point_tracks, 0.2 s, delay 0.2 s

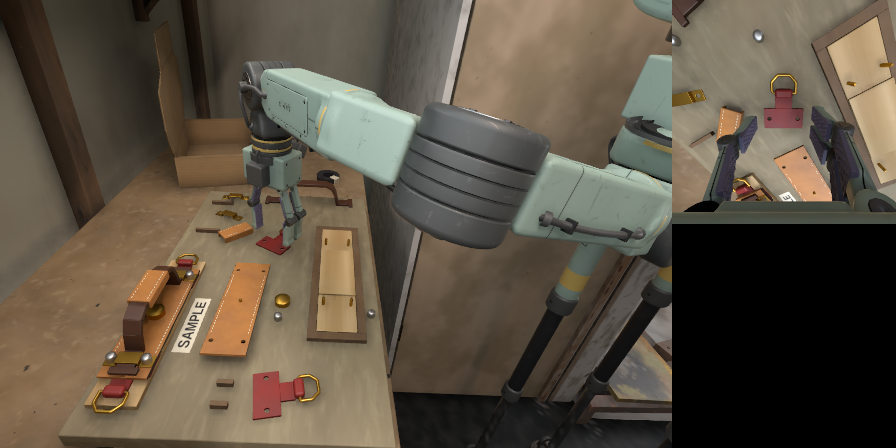R -112 4 677, -6 84 53, 86 32 -40, 68. Base. Camera 436, 6 -84 -53
0: (271.6, 164.3, 0.613)
1: (255.1, 217.9, 0.695)
2: (293.2, 233.3, 0.659)
base: (0.000, 0.000, 0.000)

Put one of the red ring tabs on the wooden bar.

0: (271.4, 176.4, 0.624)
1: (255.2, 227.8, 0.706)
2: (292.6, 243.5, 0.670)
